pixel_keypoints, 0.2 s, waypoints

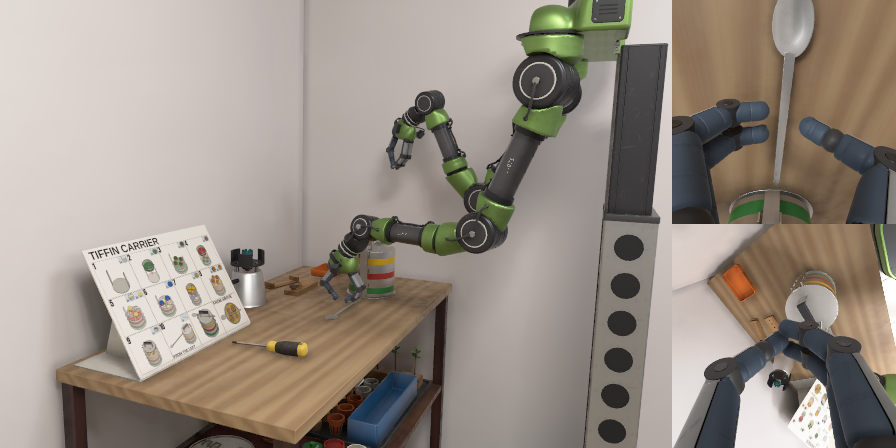R 195 -198 1946, -25 93 25, 61 36 -71, 0, tips 0 -5 145, 12 4 146, -12 5 146. L 18 226 1722, -3 99 16, -91 -9 40, 25, tips 0 22 130, 12 -20 131, -12 -20 131. Base. Camera 1342, 2 -99 -15

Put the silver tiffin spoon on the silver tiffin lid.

R567357500t500501500i500499499m500498499 L504561503496619503513621500t500500500i500500500m500500500 B500500500
